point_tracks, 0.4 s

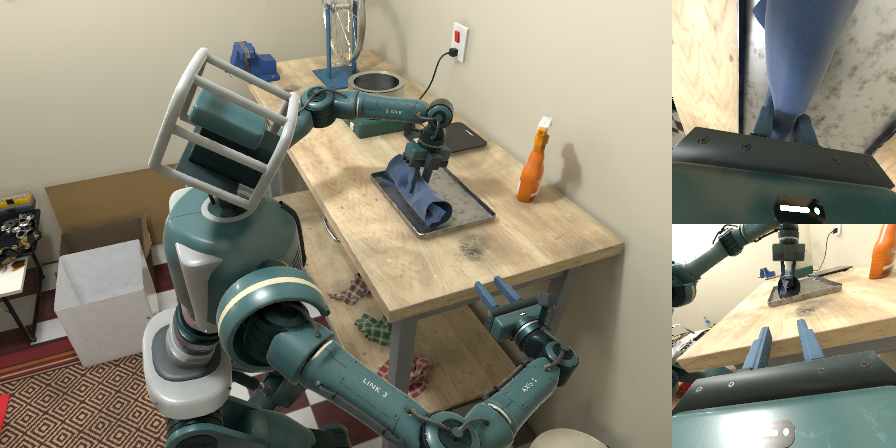R 320 129 1042, -34 -57 75, 94 -22 26, 37. L 211 -95 1320, -20 83 53, 92 -3 40, 24. Base. Camera 1647, -1 -79 -61
0: (523.9, 326.6, 0.953)
1: (476.5, 288.1, 1.035)
2: (499.9, 281.3, 1.050)
10: (428.5, 145.6, 1.256)
11: (422.0, 186.9, 1.328)
12: (407.8, 186.9, 1.311)
base: (0.000, 0.000, 0.000)

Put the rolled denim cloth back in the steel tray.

0: (524.0, 326.7, 0.953)
1: (476.6, 288.1, 1.035)
2: (500.0, 281.4, 1.050)
10: (435.6, 147.0, 1.267)
11: (422.3, 188.3, 1.333)
12: (410.7, 186.6, 1.315)
